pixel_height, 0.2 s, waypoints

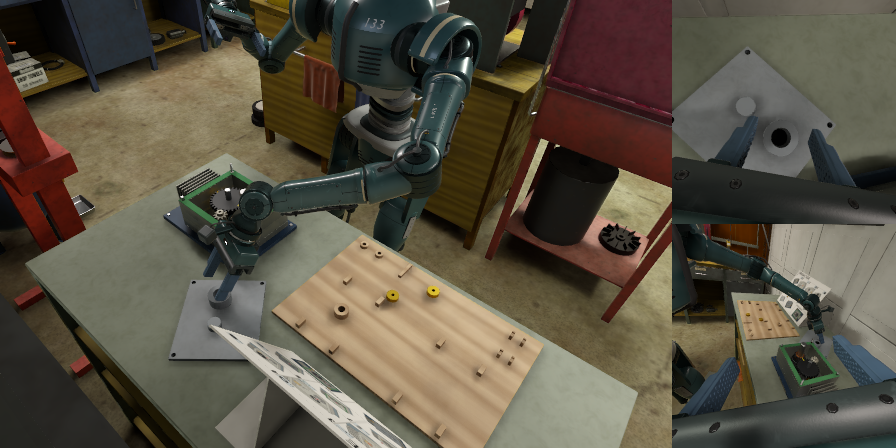R -222 454 1121, 41 26 -87, -77 -41 -48, 110. L -225 730 590, -46 85 -27, -51 0 86, 60. Base. Camera 800, 2 69 73, 100 -3 0

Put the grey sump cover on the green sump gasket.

R240044347 L216285059499500502500
